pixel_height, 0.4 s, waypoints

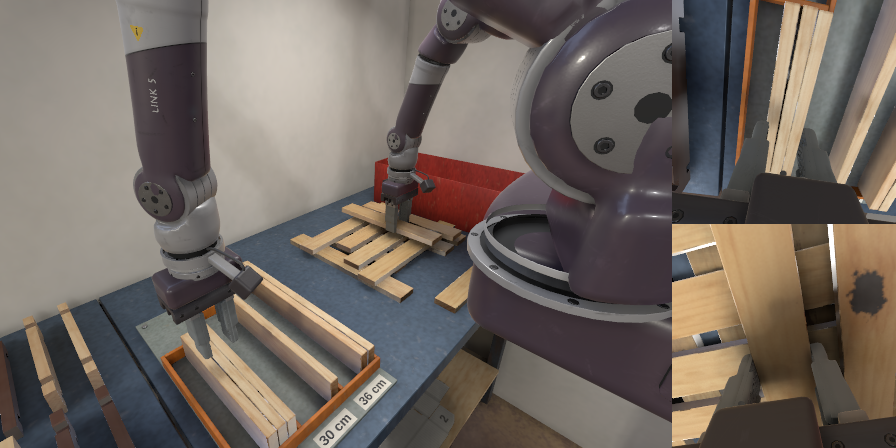R 157 402 812, 0 100 1, 71 0 71, 46. L -170 346 352, 1 100 3, 70 -3 71, 28. Base. Camera 456, -1 44 90, 100 2 0

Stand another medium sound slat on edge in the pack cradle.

R400214104488500512490 L272298142521500479500 B500500500
